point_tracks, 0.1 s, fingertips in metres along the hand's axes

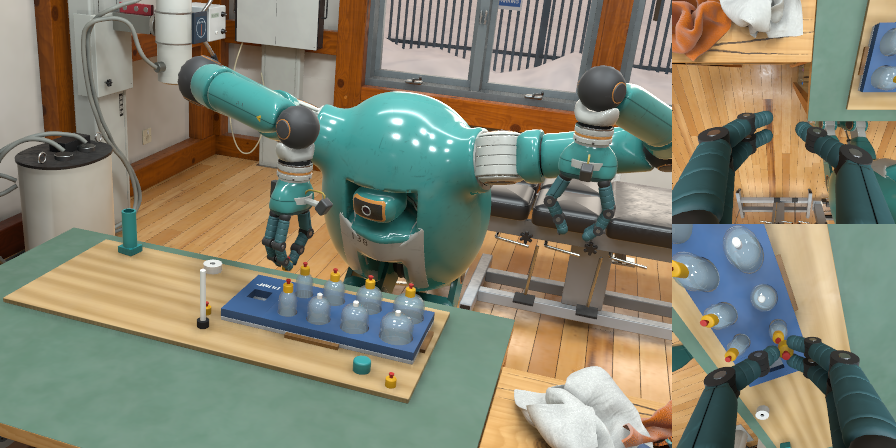R -84 61 1340, -9 94 33, -61 21 -77, 7, tips 0 -13 145, 12 11 146, -12 10 146. L 402 7 1282, -6 93 35, -92 -19 34, 24, tips 0 21 146, 12 -20 147, -12 -20 147. Base. Camera 690, 6 -93 -36
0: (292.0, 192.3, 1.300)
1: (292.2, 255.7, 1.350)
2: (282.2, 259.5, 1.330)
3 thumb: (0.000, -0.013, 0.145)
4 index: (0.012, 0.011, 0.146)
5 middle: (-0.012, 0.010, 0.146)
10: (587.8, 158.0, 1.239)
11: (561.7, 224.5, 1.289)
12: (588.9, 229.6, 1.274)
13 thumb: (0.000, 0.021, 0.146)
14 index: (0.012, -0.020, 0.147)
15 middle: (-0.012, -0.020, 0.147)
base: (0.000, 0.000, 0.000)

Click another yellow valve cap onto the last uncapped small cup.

0: (317.9, 199.7, 1.298)
1: (315.9, 263.7, 1.345)
2: (308.7, 266.5, 1.329)
3 thumb: (0.000, -0.004, 0.141)
4 index: (0.012, 0.004, 0.144)
5 middle: (-0.012, 0.004, 0.143)
10: (588.0, 157.9, 1.239)
11: (561.6, 224.3, 1.290)
12: (589.2, 229.5, 1.274)
